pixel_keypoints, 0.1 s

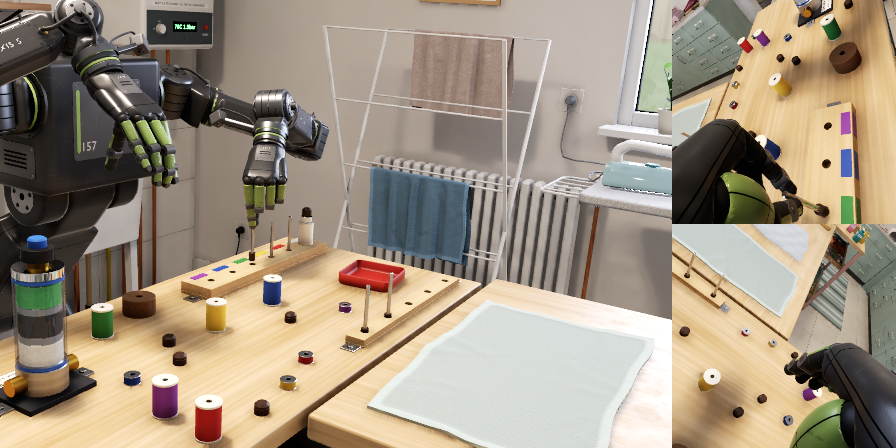R -281 -78 1110, -6 96 27, 85 19 -49, 96, tips 15 -12 123, 21 106 124, 4 106 125, -13 107 122, -28 104 102. L -148 -7 1400, -7 97 23, 2 -23 97, 0, tips 15 -38 125, 16 -54 126, 7 -45 66, -10 -41 59, -22 -40 53. Base. Camera 476, 6 -96 -26

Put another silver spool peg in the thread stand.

R304292500 L421398500t499493498i501507498m500500500r500499500l500500500 B500500500
